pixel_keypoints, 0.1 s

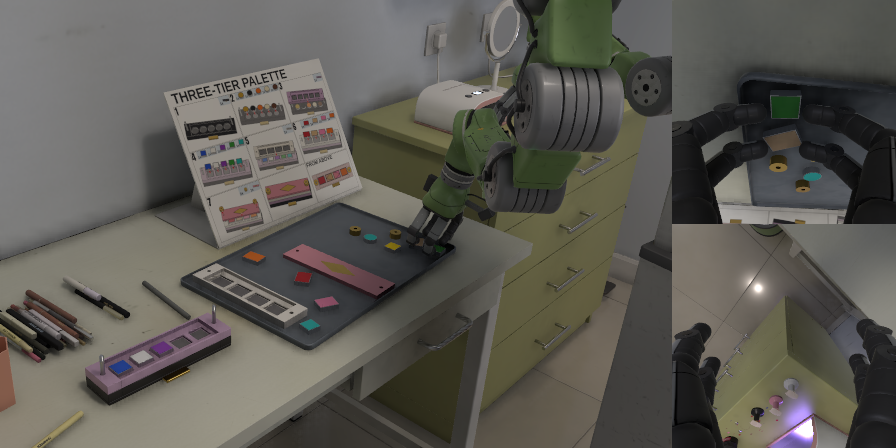R 392 -189 1604, -7 90 44, -100 -5 -5, 126, tips 18 -74 147, 18 74 147, -18 74 147, -18 -74 147. L 175 40 1492, -28 80 54, -54 33 -77, 28, tips 18 22 131, 18 -22 130, -18 -22 130, -18 22 130. Base. Camera 695, 6 -90 -44

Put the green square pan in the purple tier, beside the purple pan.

R699276500 L612454500585536501594524498t500498500i500501500m500501500r500499500 B500500500
